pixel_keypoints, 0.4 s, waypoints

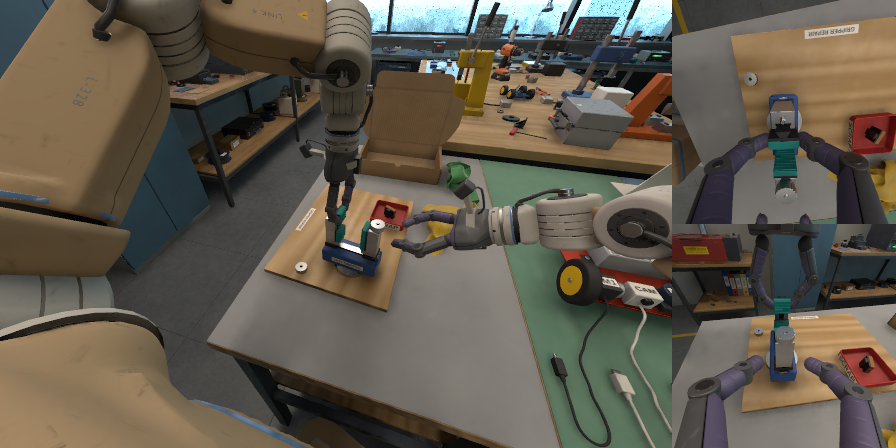R 134 17 483, -75 9 65, 50 -58 65, 46, tips 0 -32 145, 0 31 147. L 10 -26 529, 0 75 66, 42 -60 68, 27, tips 0 22 145, 0 -22 146. Base. Head 34 41. Camera 499, 0 -75 -66

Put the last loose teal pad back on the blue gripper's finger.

R635505500i500500500 L505413516507481505500494524t500479491i500530486 B500500500
